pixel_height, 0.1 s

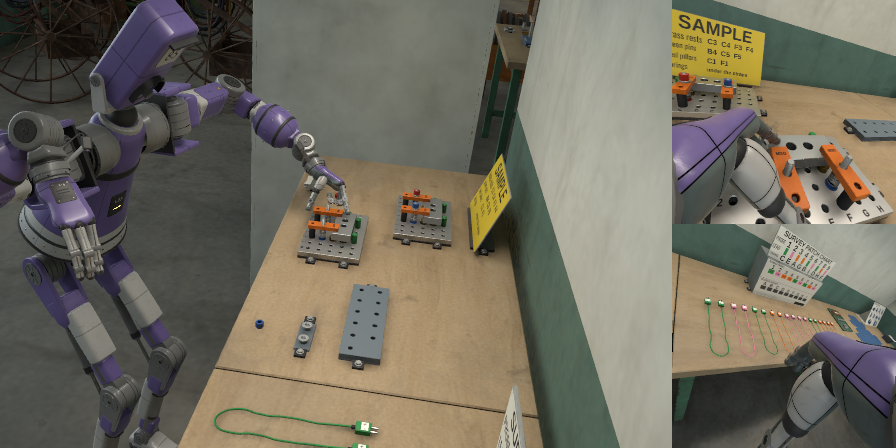R -402 636 988, 0 100 0, 64 0 -77, 96, tips 15 -12 123, 21 106 124, 4 106 125, -13 107 122. L 41 885 1695, -9 68 -73, -99 2 14, 69, tips 15 10 123, 15 -104 124, 6 -44 74, -10 -41 65. Base. Camera 954, 3 48 88, 100 -7 0

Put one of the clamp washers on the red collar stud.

R081253318t500500500 L328203087508503498500t500500500i500500500m500500500r500500501 B500500500
